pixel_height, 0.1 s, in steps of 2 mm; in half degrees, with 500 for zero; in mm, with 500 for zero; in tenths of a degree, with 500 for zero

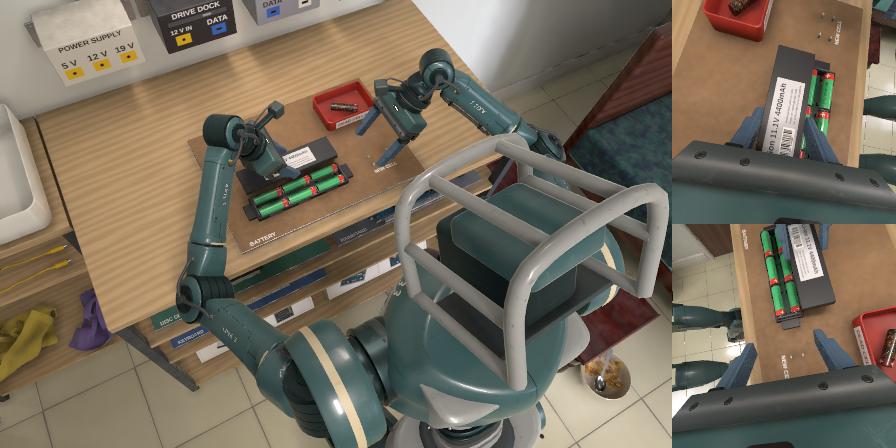R 126 853 632, -50 82 -27, -48 0 88, 80. L -56 890 608, 50 82 27, 48 0 -88, 56. Base. Camera 1751, 5 89 46, 100 -6 0

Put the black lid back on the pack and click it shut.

R375143449500500500500 L286161431500500500489 B500500500
